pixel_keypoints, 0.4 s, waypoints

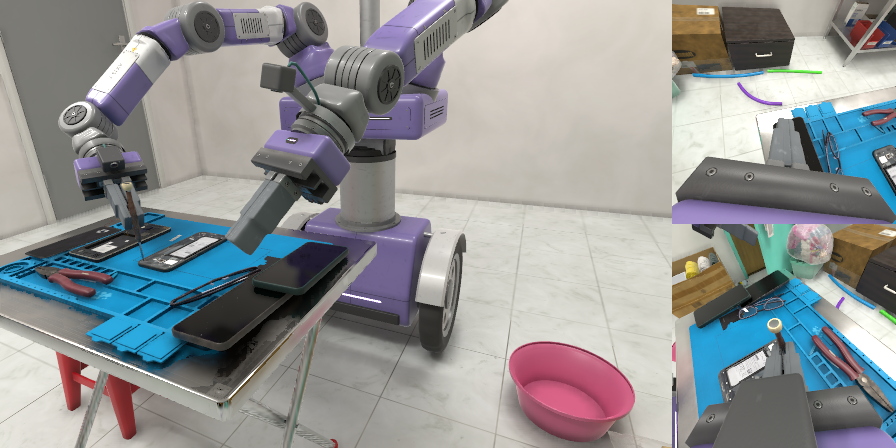R -313 -11 613, 56 72 -42, -77 25 -59, 7. L -92 13 403, -56 80 -23, -65 -24 72, 0. Camera 272, -4 -94 -35

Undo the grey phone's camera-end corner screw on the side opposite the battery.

R272407495303482493289486499 L476385500403514504414523496
